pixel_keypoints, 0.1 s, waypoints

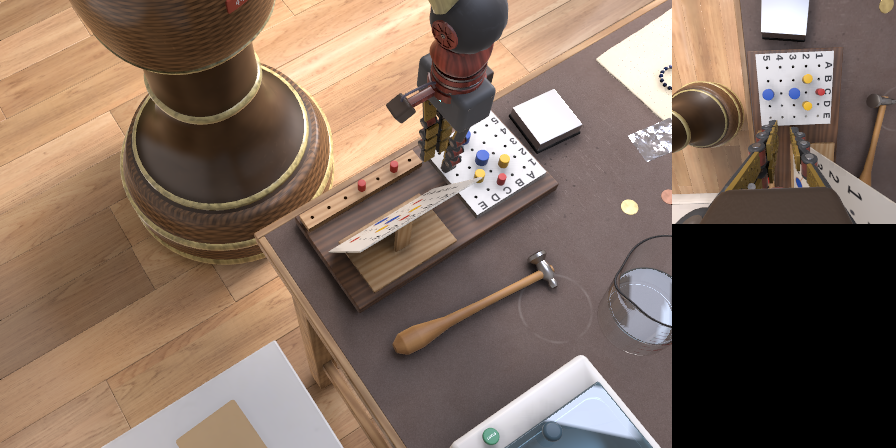R 149 -99 1033, 3 45 89, 54 74 -39, 19. Camera 970, -3 -44 -90

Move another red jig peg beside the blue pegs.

R552340494540398495556429495
